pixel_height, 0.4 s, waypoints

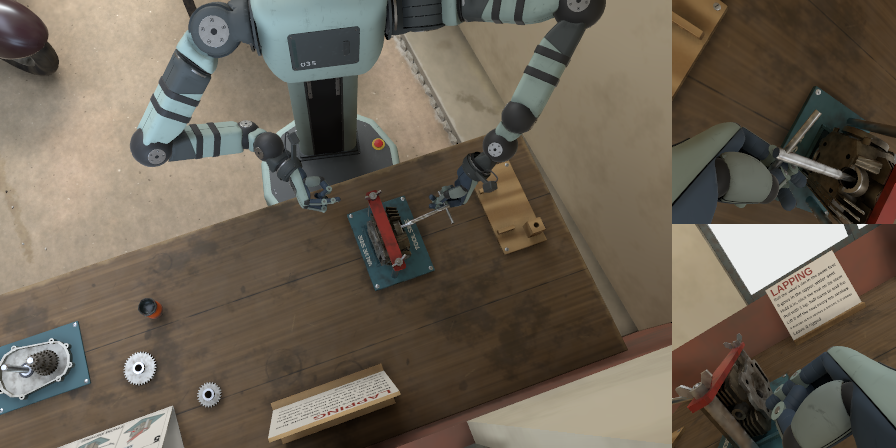R -27 1234 457, 97 17 -16, -16 1 -99, 0, tips 17 37 67, 15 40 104, 5 37 62, -8 34 55. L 189 1214 435, -91 28 -30, -34 -93 17, 0, tips 12 -52 97, 18 -35 102, 4 -24 94, -9 -37 46. Base. Camera 1335, -2 95 31, 100 2 0

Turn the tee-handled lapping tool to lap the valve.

R336198101500500500500t500500500i500499500m500500500r500500500 L436210104406528468500t506481485i496514492m500501499r500501500 B500500500
